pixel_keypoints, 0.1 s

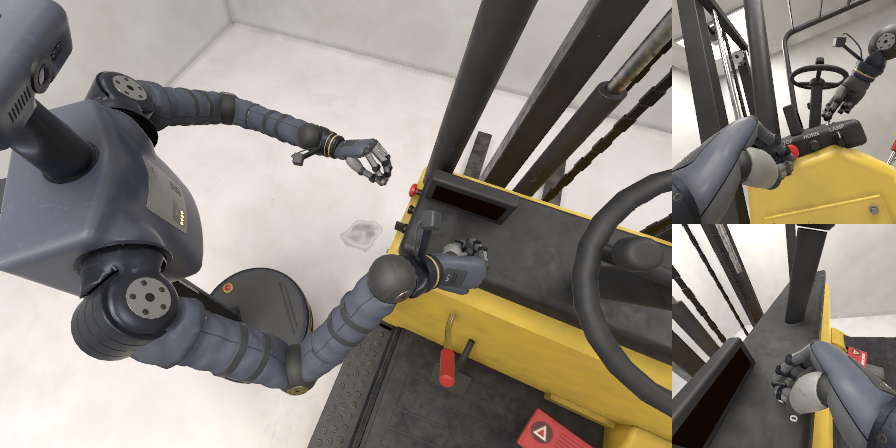R 255 43 615, 38 -34 86, 89 38 -24, 0, tips 15 40 123, 26 54 125, 6 54 125, -10 42 56, -22 42 51. L 111 -107 765, 65 74 15, -54 32 78, 0, tips 15 -41 123, 21 -51 126, 4 -50 124, -12 -51 122, -27 -53 109. Camera 1766, -4 -46 -89

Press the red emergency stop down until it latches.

R634579496623528500633533501t506536480i493481490m498480488r500501500l500500501 L513376500t501497499i500502499m500501500r500499500l500500500
